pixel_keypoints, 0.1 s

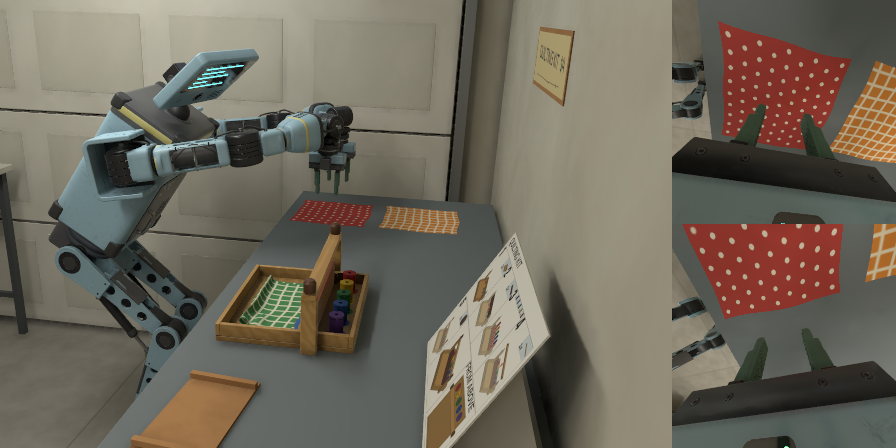R -29 -107 2012, -3 95 32, 98 9 -17, 49. L 7 -162 2176, -2 95 32, 98 8 -17, 50. Base. Camera 662, 3 -95 -32

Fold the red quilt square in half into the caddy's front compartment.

R491393500 L502378500 B500516501
